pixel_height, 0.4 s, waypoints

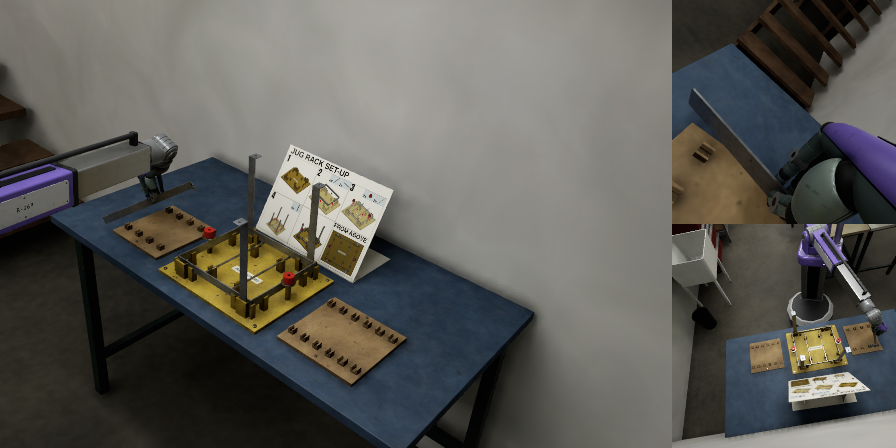R -500 1016 1811, 14 99 -1, -70 10 70, 0, tips 16 42 122, 21 58 122, 4 53 123, -12 54 119, -27 54 107. Base. Camera 1105, 4 50 86, 100 -9 0

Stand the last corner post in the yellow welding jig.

R155196124501521469501t500511495i500494499m501495498r500500500l499500500 B499500500
